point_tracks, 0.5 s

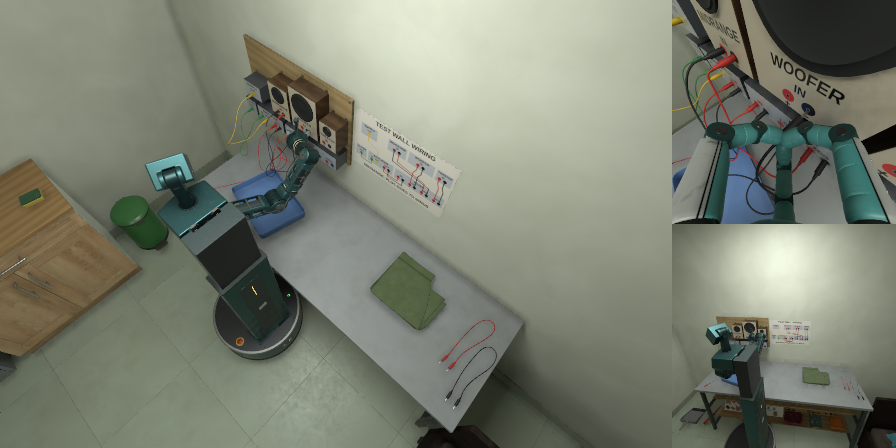R -167 -408 1661, 2 -42 91, 87 45 19, 0, tips 0 -10 137, 5 3 134, -9 5 138. Base. Camera 1620, 0 -52 -86
0: (296.3, 141.0, 1.552)
1: (297.3, 134.5, 1.659)
2: (301.2, 136.6, 1.663)
3: (0.000, -0.010, 0.137)
4: (0.005, 0.003, 0.134)
5: (-0.009, 0.005, 0.138)
base: (0.000, 0.000, 0.000)

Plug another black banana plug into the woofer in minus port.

0: (297.4, 140.1, 1.554)
1: (298.2, 133.6, 1.661)
2: (302.3, 135.9, 1.665)
3: (0.000, 0.006, 0.124)
4: (-0.009, -0.006, 0.120)
5: (0.011, -0.006, 0.118)
